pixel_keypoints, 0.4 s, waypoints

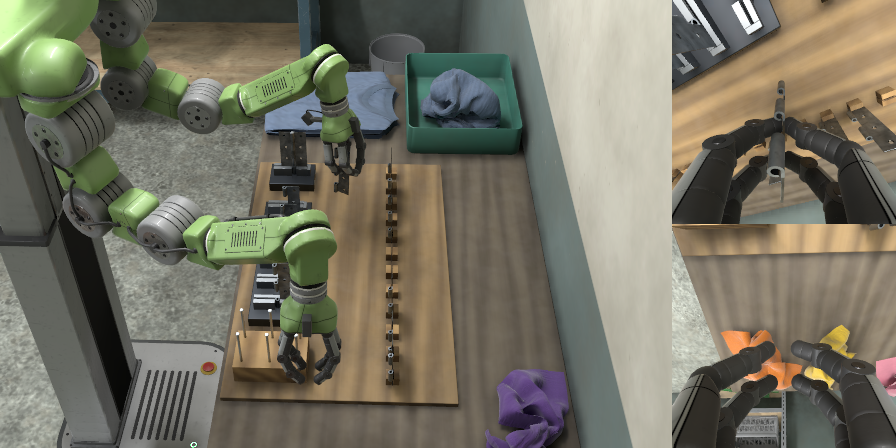R -44 245 1435, 0 89 47, 100 2 -4, 13, tips 18 -15 146, 18 14 147, -18 15 147, -18 -14 147. L 30 -123 1905, 20 79 57, 50 -59 64, 0, tips 18 5 146, 18 -7 146, -18 -5 145, -18 5 145. Base. Camera 1369, -2 -74 -68

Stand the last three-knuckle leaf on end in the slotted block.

R472626500464715500481716500t500501500i500500500m500499500r500500500 L470358506479418511479426511t500485492i500522488m500522488r500479488 B500500500
